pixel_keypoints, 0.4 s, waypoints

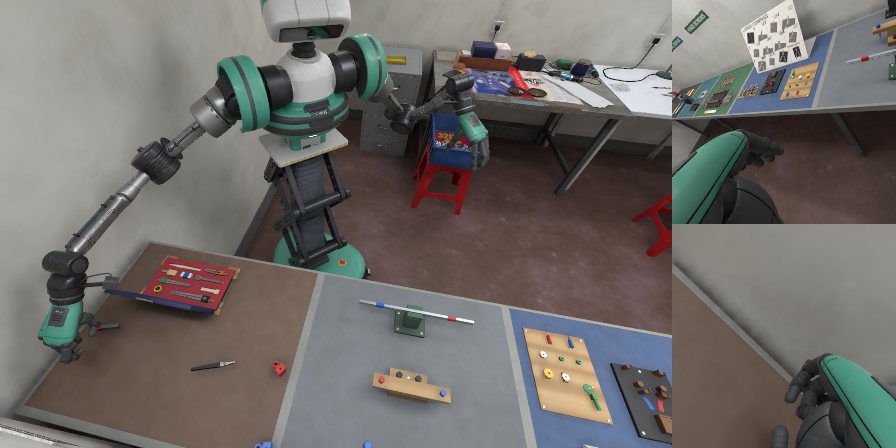R -613 296 741, -9 66 74, -9 74 -67, 14, tips 17 27 106, 17 67 108, 6 44 74, -10 40 66, -21 39 60. L 408 -216 974, -2 67 74, -53 -63 56, 96, tips 15 12 123, 21 -106 124, 4 -106 125, -13 -107 122, -28 -104 102. Base. Camera 1659, 2 -67 -74

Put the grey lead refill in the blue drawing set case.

R224648500258666503248690497t500500501i500500500m500500500r500500500l500500500 L637350499610387499638415500 B444468523
